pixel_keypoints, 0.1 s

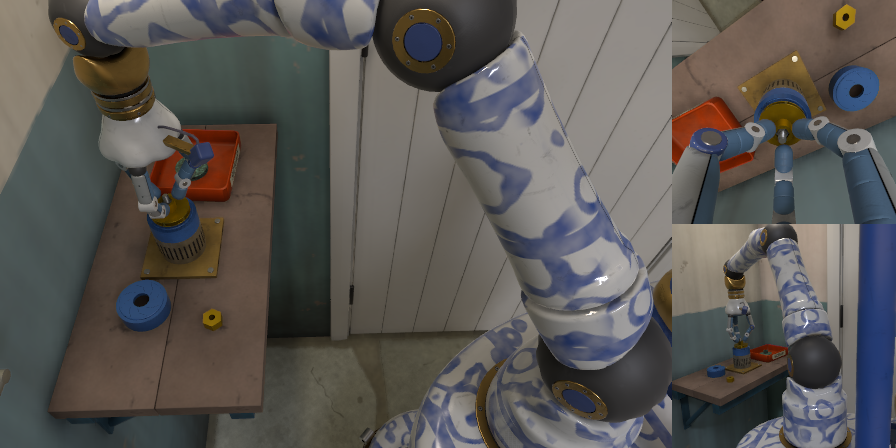R -222 -36 685, 0 62 78, -85 41 -33, 19, tips 0 -17 146, 15 9 146, -15 9 146. Base. Camera 632, 1 -62 -78

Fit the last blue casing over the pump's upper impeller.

R285357455341452468289483455t500484500i514508500m486508500 B500500500
